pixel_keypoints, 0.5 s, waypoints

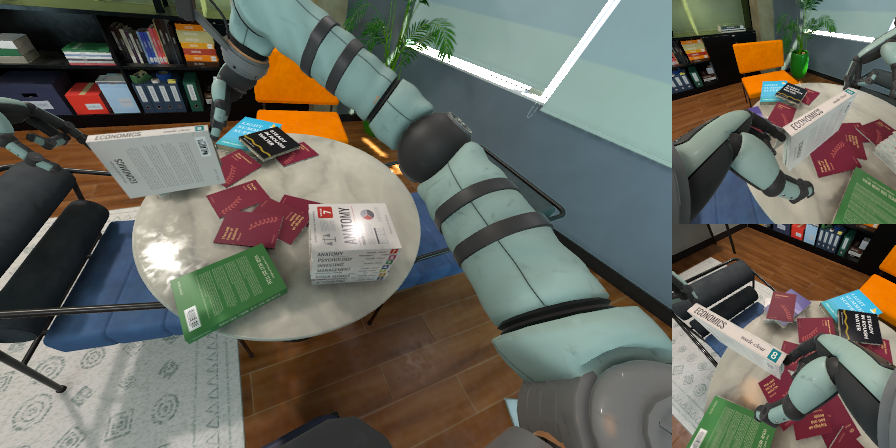R -207 -155 400, -34 92 17, -47 -33 82, 41, tips 13 3 104, 12 76 105, 5 37 63. L -388 -102 344, 59 58 57, 10 65 -76, 41, tips 13 -3 104, 13 -76 106, 5 -37 62. Base. Head -25 34. Camera 1242, 10 -66 -74

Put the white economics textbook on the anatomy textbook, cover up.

R394255495376366499374364488t500500500i505498501m500500500 L127281502220409494254381504t501500500i506496500m500501501 B492502463 E501500
